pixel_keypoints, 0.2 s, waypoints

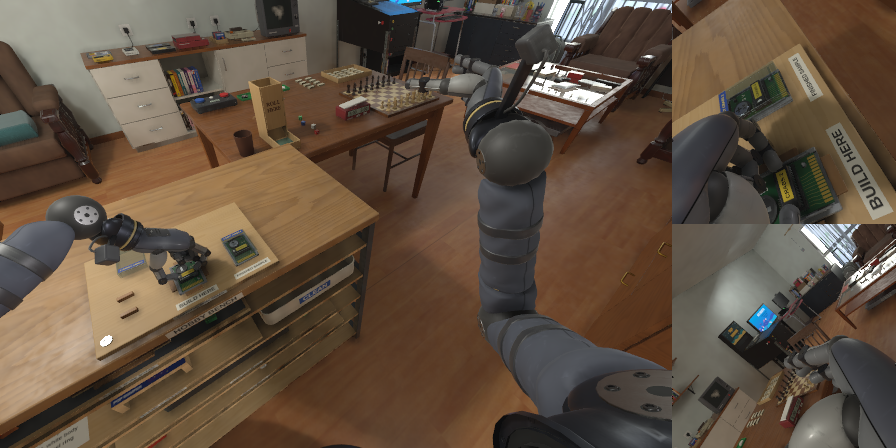R 169 -249 455, -59 -55 59, 80 -49 35, 96, tips 15 -12 123, 21 106 124, 4 106 125, -13 107 122, -28 104 102. L -328 112 610, 3 81 59, -77 40 -51, 19, tips 17 -23 107, 17 -69 108, 6 -44 67, -10 -41 60, -22 -41 55. Base. Camera 530, 0 -71 -70

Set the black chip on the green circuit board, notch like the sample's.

R669304497576291497623260497 L331512501345580504360569499t500498499i500503499m500500500r500500500l500500500
